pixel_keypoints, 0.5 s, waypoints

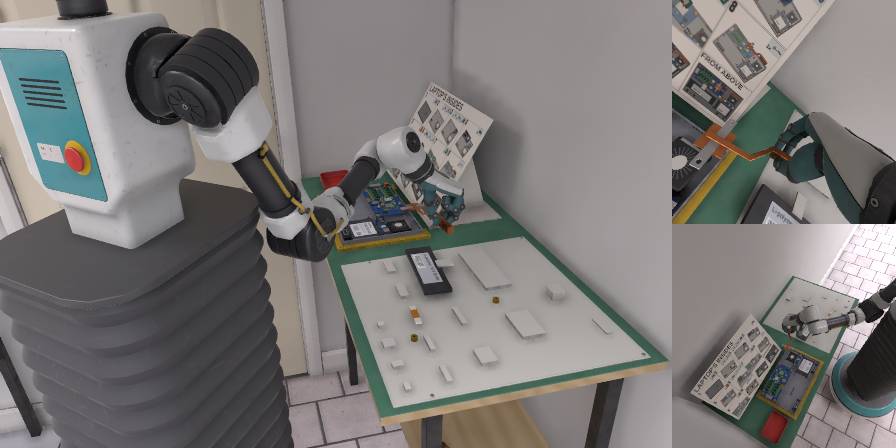R 242 -12 1224, 7 89 46, 96 -19 21, 9, tips 15 35 124, 24 60 125, 6 60 125, -10 43 56, -22 42 51. Base. Camera 642, -7 -89 -46

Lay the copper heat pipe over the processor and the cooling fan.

R603416502598490502606488501t501513495i499494498m500493497r500500500l500500500 B529588461
